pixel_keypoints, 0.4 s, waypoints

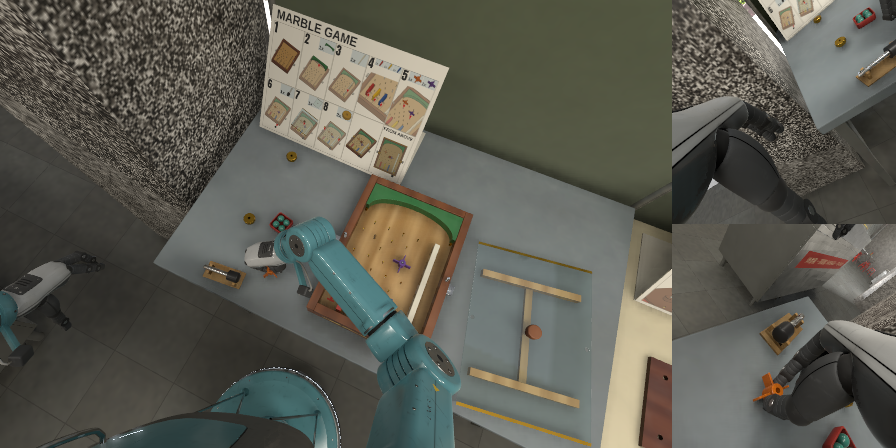R -152 103 812, -1 39 92, -99 -13 4, 4, tips 15 32 124, 16 57 125, 6 44 73. L -485 134 678, -1 40 92, -23 89 -39, 96, tips 15 12 123, 21 -106 124, 4 -106 125. Base. Camera 808, 1 -40 -92

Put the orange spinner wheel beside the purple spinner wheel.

R421534467435562472428559472t502513496i502488496m500500496 L198579500 B500500500
